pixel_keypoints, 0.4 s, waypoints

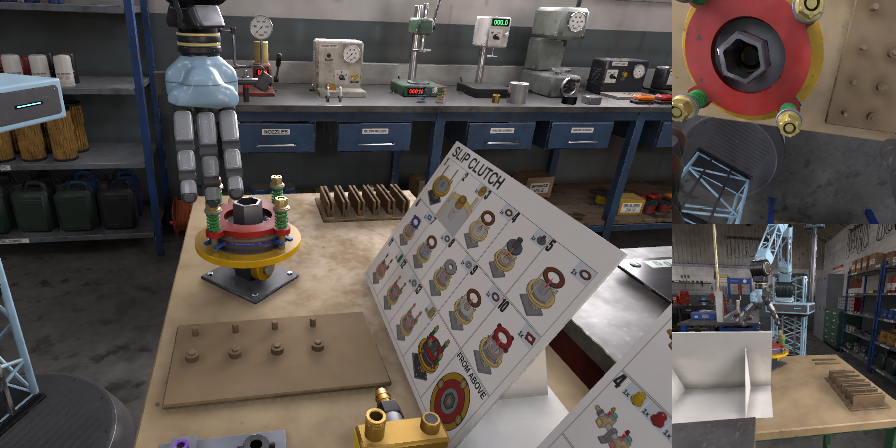R -198 -81 744, -3 91 42, 28 41 -87, 152, tips 0 -92 176, 30 125 156, 0 89 178, -30 123 158. Base. Camera 1308, 4 -91 -41

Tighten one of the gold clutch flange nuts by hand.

R392306506376403480419443537t500515500i500500500m500485500r500501499 B500500500
